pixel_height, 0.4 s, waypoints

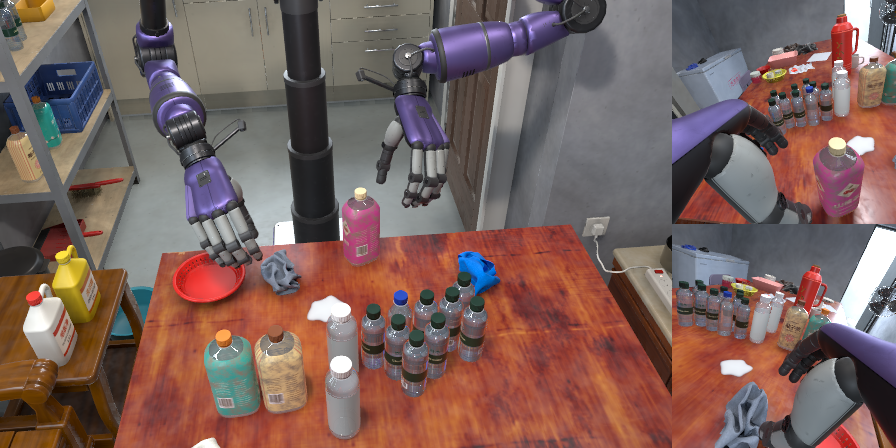R -258 1001 1183, 39 91 -13, 14 -20 -97, 95, tips 27 21 217, 37 143 220, 7 143 219, -22 144 213, -48 147 191. L 123 931 1309, -30 92 -26, -46 10 88, 116, tips 27 -11 218, 37 -153 220, 7 -153 219, -22 -154 213, -48 -157 191. Camera 1132, -3 63 78, 100 4 0

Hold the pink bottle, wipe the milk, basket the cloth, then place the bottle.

R251241130500500500501t500500500i500500500m500500500r500500500l500500499 L392188196500500500495t500495500i500503500m500504500r500504500l500504500
